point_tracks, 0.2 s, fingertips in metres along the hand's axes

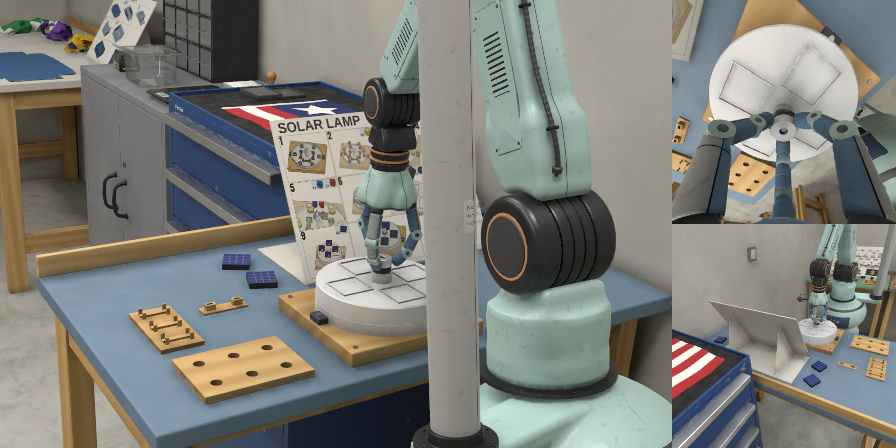R 75 52 1462, -4 94 34, 58 30 -76, 27, tips 0 -22 147, 18 11 146, -20 10 147. Base. Camera 655, 4 -94 -34
0: (386.9, 183.8, 1.422)
1: (373.1, 251.0, 1.480)
2: (391.4, 260.7, 1.444)
3 thumb: (0.000, -0.022, 0.147)
4 index: (0.018, 0.011, 0.146)
5 middle: (-0.020, 0.010, 0.147)
base: (0.000, 0.000, 0.000)

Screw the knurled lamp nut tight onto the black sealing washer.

0: (386.7, 183.8, 1.422)
1: (371.0, 250.1, 1.484)
2: (393.2, 261.8, 1.441)
3 thumb: (0.000, -0.028, 0.147)
4 index: (0.024, 0.014, 0.146)
5 middle: (-0.025, 0.014, 0.147)
